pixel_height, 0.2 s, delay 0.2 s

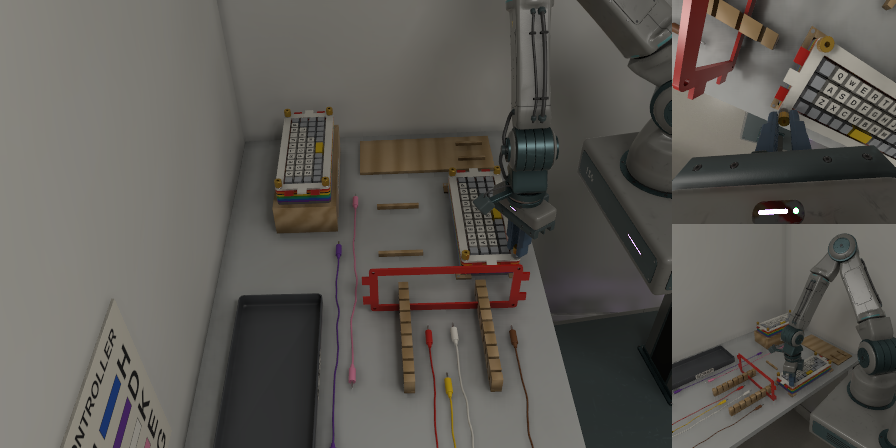R 271 911 900, 1 100 1, -52 0 86, 14. Base. Camera 980, -5 68 73, 100 7 0

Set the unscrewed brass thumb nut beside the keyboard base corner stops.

R503237080500577501486
